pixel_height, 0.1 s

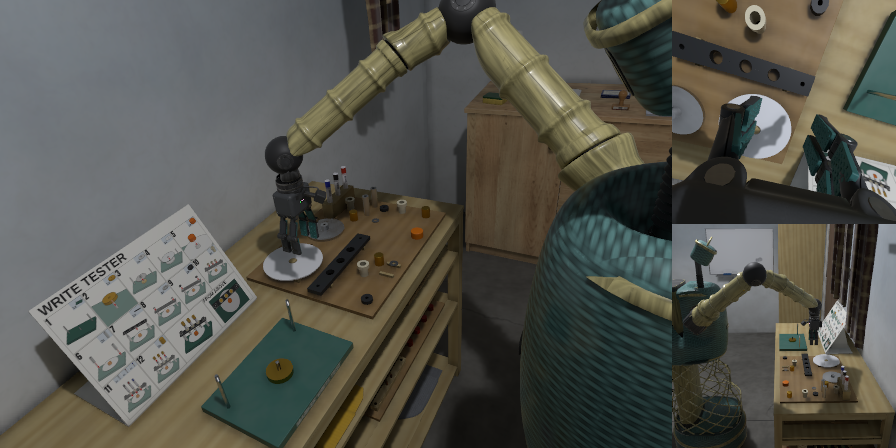R -175 643 985, -1 100 -1, -52 -1 -85, 67. Base. Camera 794, -7 53 85, 99 13 0

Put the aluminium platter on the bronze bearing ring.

R305231138501500500500 B500500500
